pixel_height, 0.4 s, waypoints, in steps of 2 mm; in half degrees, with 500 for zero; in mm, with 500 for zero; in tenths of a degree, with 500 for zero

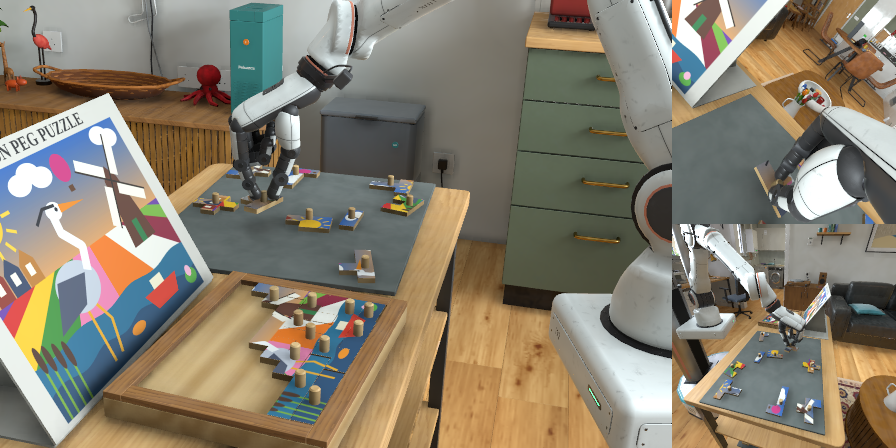R -103 464 1326, 0 100 0, -100 0 -4, 0, tips 21 52 177, 23 81 179, 9 63 96, -14 58 85, -31 57 77. Base. Camera 1301, 1 37 93, 100 -3 0

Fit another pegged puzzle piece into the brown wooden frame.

R252206419500529501500t503506498i500495499m500500500r500500500l501500500 B500500500
